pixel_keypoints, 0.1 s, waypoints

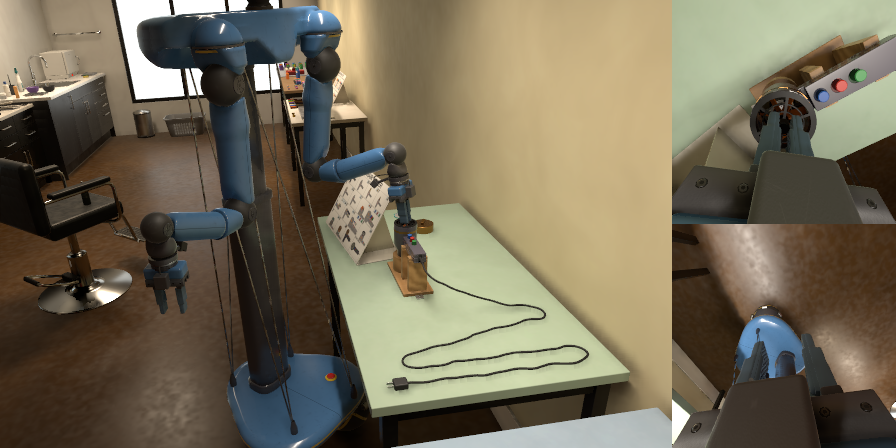R -415 212 1312, 5 91 40, -100 3 5, 40. L 234 -19 1731, 19 93 31, -53 36 -77, 12. Base. Camera 886, -5 -92 -40

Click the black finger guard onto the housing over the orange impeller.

R329561500349622500326623500 L562440500565494497571487503 B500500500
